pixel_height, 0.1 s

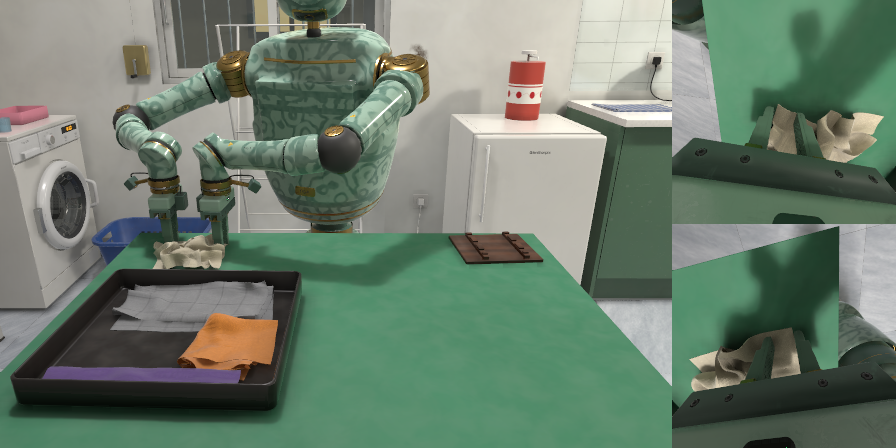R -391 466 1131, 0 100 1, 0 -1 100, 29. L -269 466 1112, 0 100 0, -10 0 -99, 30. Base. Camera 479, 0 36 93, 100 1 0

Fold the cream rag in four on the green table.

R170239011501500500497 L221242012501500500497 B500500500
